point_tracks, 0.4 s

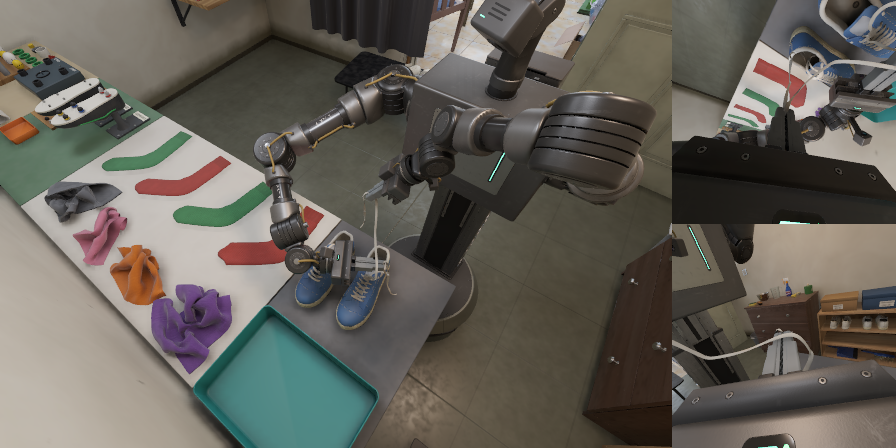R 113 108 813, 99 7 -9, -11 83 -55, 1. L 93 -76 816, -56 33 76, -25 81 -54, 1. Base. Camera 920, -4 -56 -83
0: (332.5, 260.7, 0.824)
1: (378.5, 260.8, 0.819)
2: (378.2, 268.2, 0.807)
10: (404.5, 173.2, 0.725)
11: (370.0, 197.1, 0.810)
12: (371.5, 190.9, 0.821)
base: (0.000, 0.000, 0.000)

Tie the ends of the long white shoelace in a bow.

0: (332.5, 260.8, 0.824)
1: (378.5, 261.1, 0.819)
2: (378.2, 268.2, 0.808)
10: (400.2, 199.0, 0.785)
11: (368.6, 218.5, 0.870)
12: (369.9, 212.8, 0.881)
